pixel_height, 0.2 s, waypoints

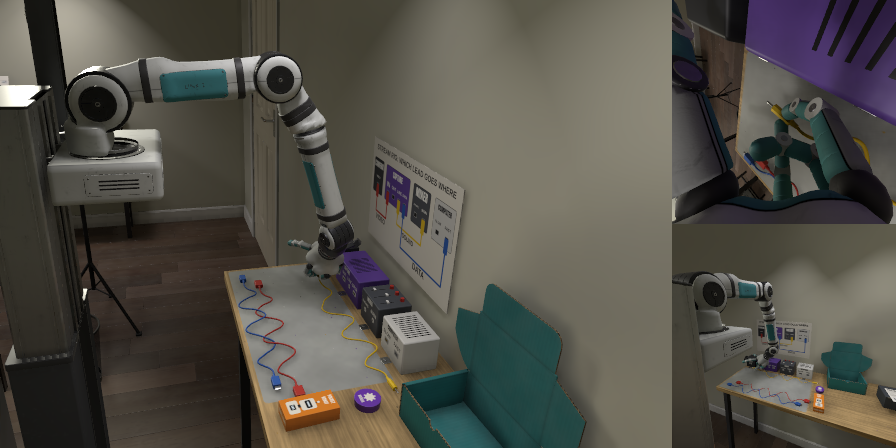R -19 703 1357, -18 77 62, -39 52 -76, 87, tips 0 -123 124, 10 -5 143, -12 -17 93, -8 5 144, -112 -36 129. Base. Camera 745, 2 37 93, 100 -5 0

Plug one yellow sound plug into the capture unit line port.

R312271046500498500496t500500500i487506490m500500500r512493492l500500500 B500500500
